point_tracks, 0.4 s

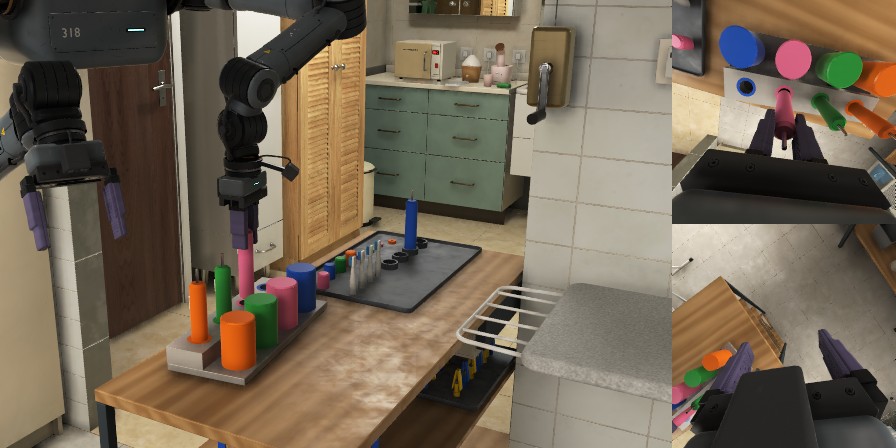R -341 14 1066, 24 97 -10, -80 14 -58, 94. L -166 28 1451, -1 96 29, -36 27 -89, 27. Camera 619, 1 -96 -29
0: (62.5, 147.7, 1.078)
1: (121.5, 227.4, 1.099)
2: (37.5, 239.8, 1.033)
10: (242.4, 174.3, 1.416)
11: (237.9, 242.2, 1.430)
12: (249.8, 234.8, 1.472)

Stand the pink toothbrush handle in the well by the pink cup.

0: (62.4, 147.6, 1.078)
1: (121.4, 227.4, 1.099)
2: (37.3, 239.7, 1.033)
10: (242.7, 185.8, 1.422)
11: (241.8, 251.0, 1.448)
12: (246.8, 247.7, 1.466)
